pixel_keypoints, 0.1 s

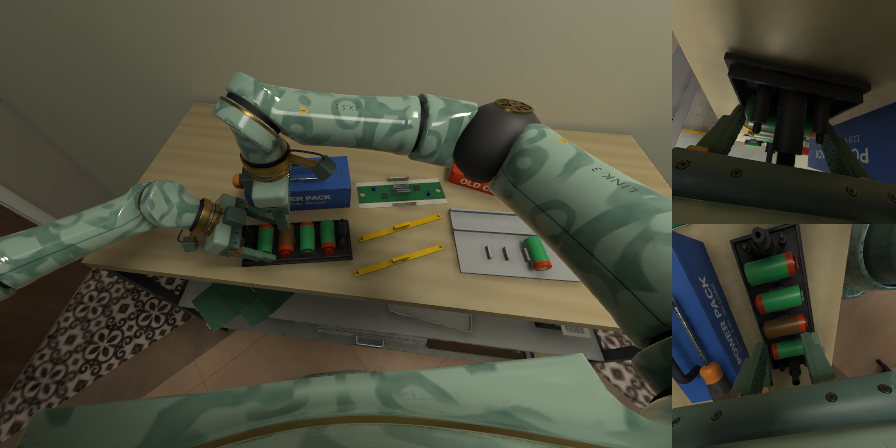R -98 -20 488, 0 53 84, 7 84 -53, 40. L -143 31 564, 73 31 61, -7 -85 52, 82. Base. Camera 522, 0 -54 -84

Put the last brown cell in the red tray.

R434415511448465507446503507 L382501527436500524433556529 B500500500
